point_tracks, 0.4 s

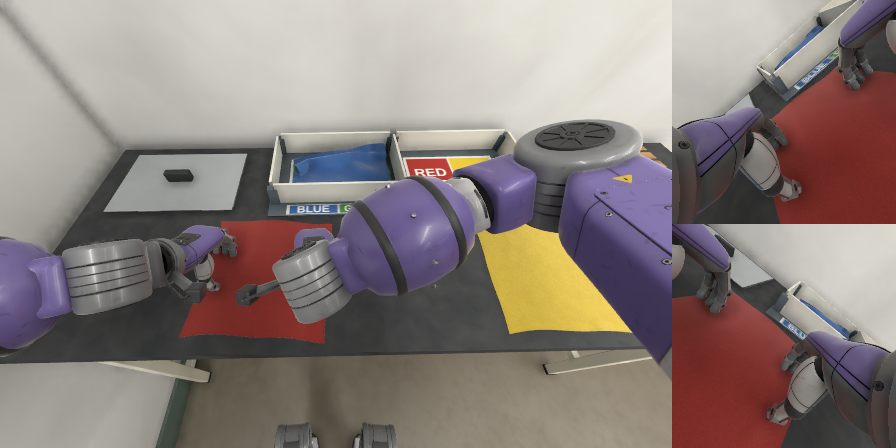R -47 88 497, 1 57 82, -8 -82 57, 59, tips 15 7 125, 21 80 125, 4 84 126, -12 81 122. L -219 83 501, 0 57 82, -13 81 -57, 59, tips 15 -8 124, 21 -80 126, 4 -84 125, -13 -81 122. Base. Head 0 54. Camera 470, 0 -58 -81
0: (304.2, 235.1, 0.399)
1: (311.2, 288.1, 0.475)
2: (310.1, 250.3, 0.520)
3: (0.015, 0.007, 0.125)
4: (0.021, 0.080, 0.125)
5: (0.004, 0.084, 0.126)
6: (-0.012, 0.081, 0.122)
10: (194.7, 232.3, 0.403)
11: (214.2, 285.0, 0.479)
12: (229.5, 248.2, 0.523)
13: (0.015, -0.008, 0.124)
14: (0.021, -0.080, 0.126)
15: (0.004, -0.084, 0.125)
16: (-0.013, -0.081, 0.122)
base: (0.000, 0.000, 0.000)
head: (0.001, 0.949)

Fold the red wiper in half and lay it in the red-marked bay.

0: (304.9, 236.6, 0.402)
1: (311.4, 279.0, 0.489)
2: (311.0, 260.1, 0.512)
3: (0.017, 0.038, 0.119)
4: (0.021, 0.060, 0.122)
5: (0.004, 0.072, 0.123)
6: (-0.012, 0.073, 0.121)
10: (195.5, 233.3, 0.405)
11: (215.8, 283.2, 0.484)
12: (229.1, 251.3, 0.523)
14: (0.021, -0.070, 0.126)
15: (0.004, -0.072, 0.125)
16: (-0.013, -0.071, 0.122)
